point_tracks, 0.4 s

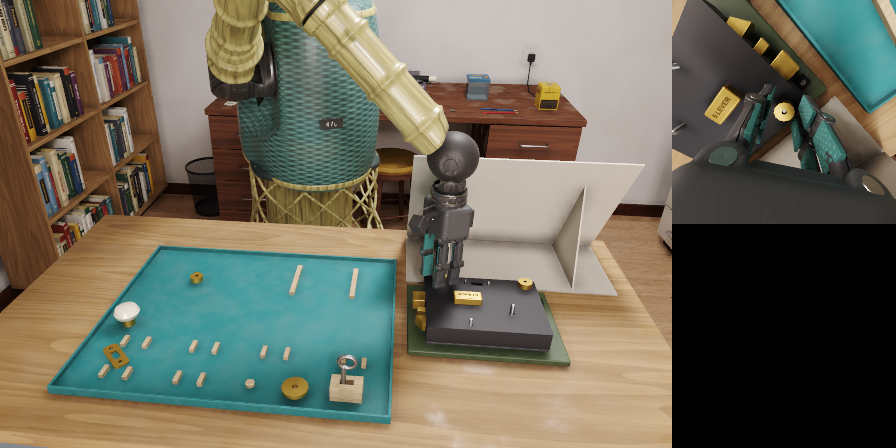R 197 90 1023, 0 88 47, -34 -45 83, 33. Base. Camera 641, 0 -88 -48
0: (445.4, 214.0, 0.966)
1: (446.1, 277.7, 1.001)
2: (432.0, 263.1, 1.045)
base: (0.000, 0.000, 0.000)

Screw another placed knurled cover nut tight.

0: (445.5, 213.9, 0.967)
1: (453.3, 272.9, 1.015)
2: (425.2, 267.4, 1.032)
